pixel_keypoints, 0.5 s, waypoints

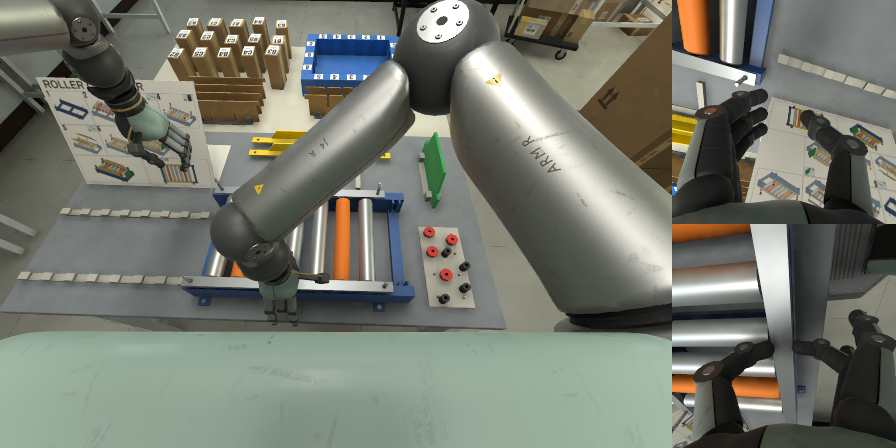R -109 139 600, -1 40 92, -3 91 -40, 18, tips 0 -19 130, 23 78 145, 0 16 130, -23 77 145. L -400 -154 640, 0 50 87, -98 15 -9, 38, tips 0 29 145, 23 -27 147, 0 -27 147, -23 -27 146. Base. Head 0 60. Camera 679, 0 -50 -87

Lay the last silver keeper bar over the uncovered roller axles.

R442572518452583509451598519t500510494i500500500m500482489r500501500 L304342500321406499350402500t500500500i500500500m500500500r500501500 B500500500 E503500
